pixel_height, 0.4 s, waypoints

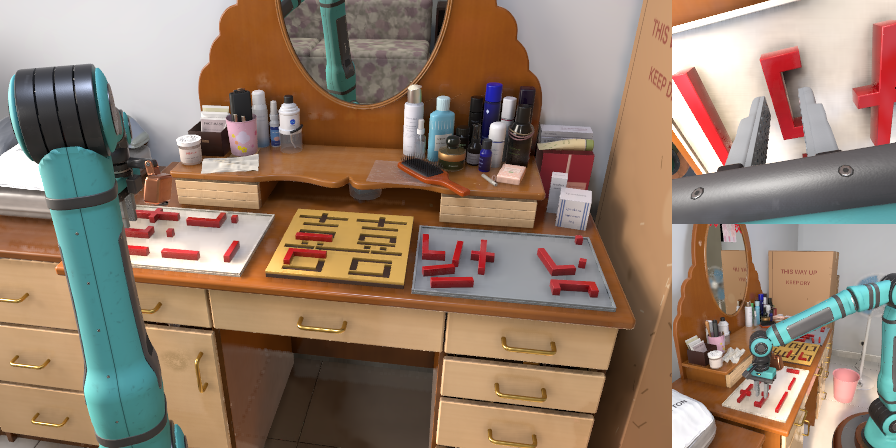R -506 648 1234, 0 100 0, 18 0 98, 26. Camera 696, -1 48 88, 100 2 0

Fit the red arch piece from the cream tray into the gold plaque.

R131225035499501500500
